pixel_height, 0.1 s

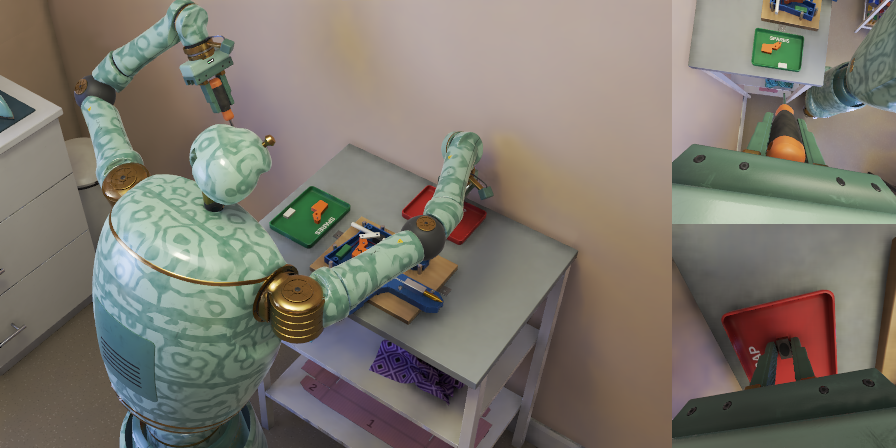R 276 1497 1545, 0 100 0, -59 0 -81, 21. L -267 1258 1673, 32 90 -29, -67 0 -74, 31. Base. Camera 1514, 0 70 71, 100 0 0

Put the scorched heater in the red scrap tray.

R453213023500500500509 L221103257500500500469 B500500500
